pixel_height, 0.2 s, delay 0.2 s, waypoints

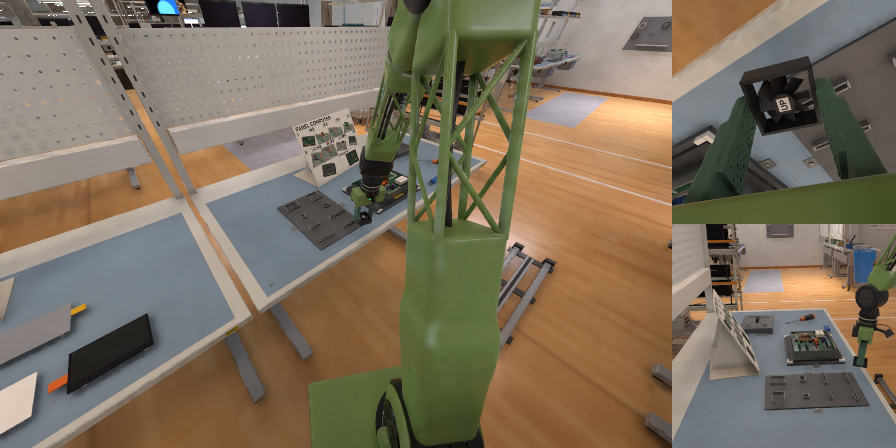R 103 551 654, -7 99 8, -92 -3 -40, 49. Base. Camera 618, 0 66 75, 100 0 0

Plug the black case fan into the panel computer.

R371194108500456497490 B500499500
